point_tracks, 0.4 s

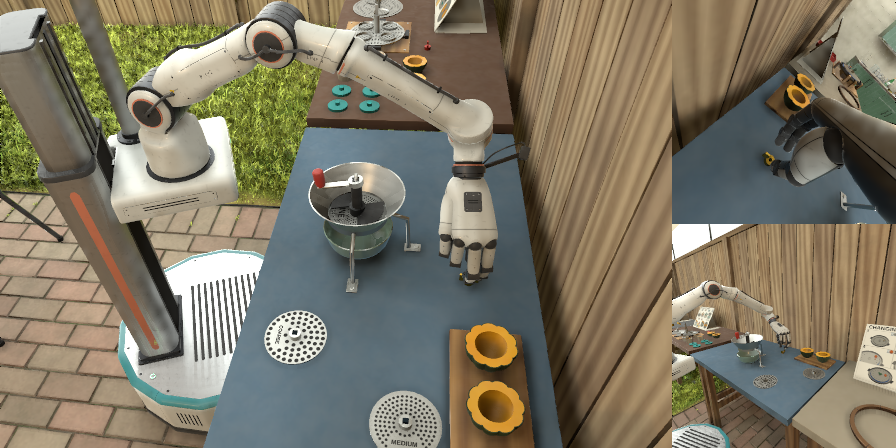R 288 85 1119, 5 71 70, -5 70 -71, 26, tips 21 43 177, 34 91 178, 9 90 178, -14 57 94, -30 55 85. Base. Camera 923, -6 -71 -70
0: (479.2, 222.8, 1.035)
1: (469.6, 255.2, 1.136)
2: (472.4, 271.8, 1.103)
3: (0.021, 0.043, 0.177)
4: (0.034, 0.091, 0.178)
5: (0.009, 0.090, 0.178)
6: (-0.014, 0.057, 0.094)
7: (-0.030, 0.055, 0.085)
base: (0.000, 0.000, 0.000)

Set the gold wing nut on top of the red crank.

0: (478.8, 225.0, 1.040)
1: (469.7, 257.2, 1.140)
2: (472.5, 273.6, 1.107)
3: (0.022, 0.043, 0.177)
4: (0.034, 0.090, 0.178)
7: (-0.030, 0.056, 0.084)
